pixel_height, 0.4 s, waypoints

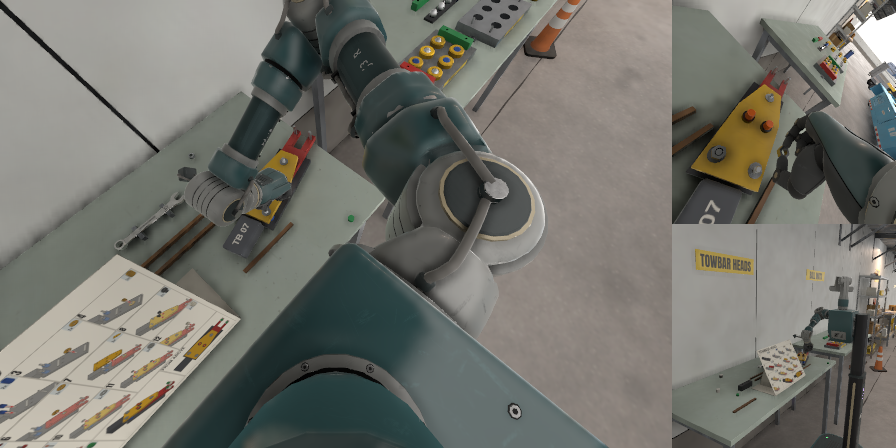R -156 550 279, 1 100 0, 47 0 88, 5, tips 18 32 106, 19 60 108, 7 45 63, -10 43 56, -22 41 51. Base. Head -49 69. Camera 640, 0 93 36, 100 0 0

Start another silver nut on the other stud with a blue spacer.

R263206075500472500495t499504498i501493496m500500500r500500500l500500500 B500500500 E500500
